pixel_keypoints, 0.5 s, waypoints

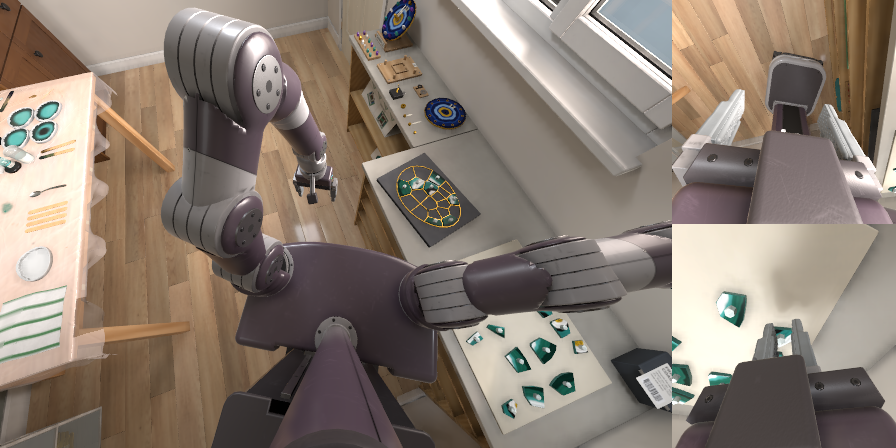R 668 170 741, -1 36 93, 66 -70 27, 21. L -59 -96 707, 0 36 93, 99 16 -6, 94. Base. Camera 1589, 0 -36 -93

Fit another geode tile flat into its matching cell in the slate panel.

R742588507703601505708587505 L477420499498457500463449500 B500500500
